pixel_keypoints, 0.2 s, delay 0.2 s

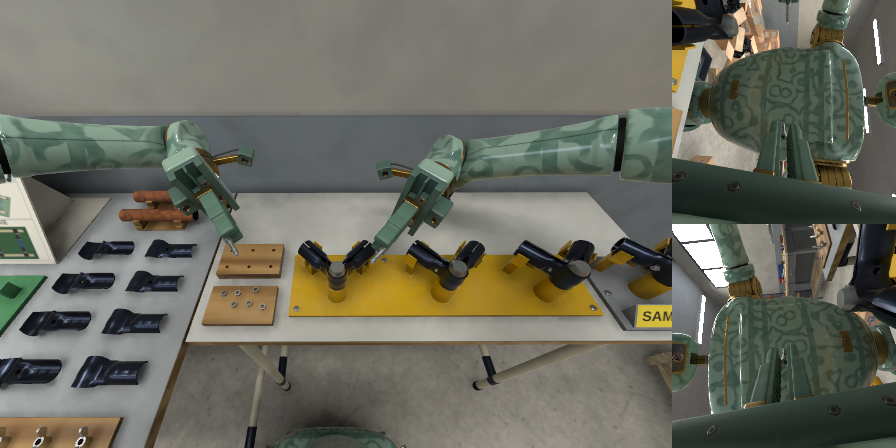R 64 22 341, -63 61 -47, -8 56 83, 9. L -143 9 343, 58 67 -46, -13 -48 -87, 8. Base. Head 0 50. Camera 450, 0 -64 -77

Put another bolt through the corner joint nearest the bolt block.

R558446658517495696515507666 L363443502400501512405515486 B500500500
